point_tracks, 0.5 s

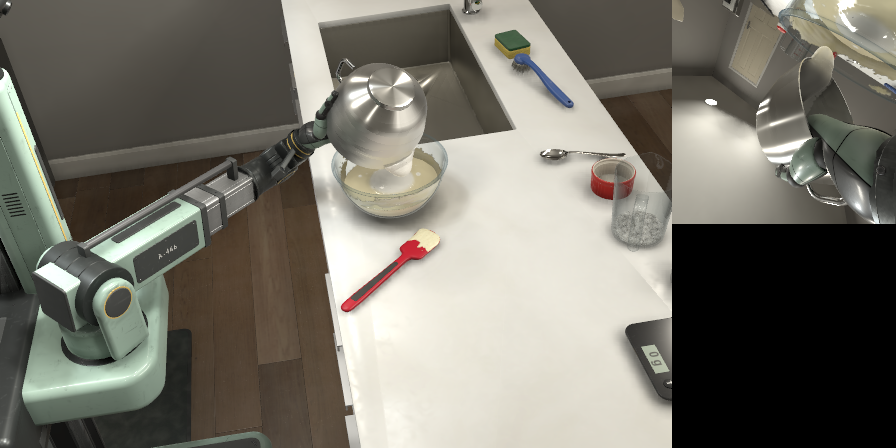R 1 -252 1680, 10 -72 -69, 99 10 4, 1, tips 16 44 123, 22 58 125, 5 60 124, -12 59 119. Camera 1150, -9 -76 -64
0: (330.0, 143.2, 1.763)
1: (330.5, 95.1, 1.680)
2: (341.0, 96.2, 1.681)
3: (0.016, 0.044, 0.123)
4: (0.022, 0.058, 0.125)
5: (0.005, 0.060, 0.124)
6: (-0.012, 0.059, 0.119)

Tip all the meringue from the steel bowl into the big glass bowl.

0: (330.6, 142.4, 1.762)
1: (330.1, 94.2, 1.679)
2: (340.2, 95.1, 1.679)
3: (0.016, 0.072, 0.108)
4: (0.020, 0.042, 0.119)
5: (0.005, 0.051, 0.120)
6: (-0.012, 0.057, 0.118)
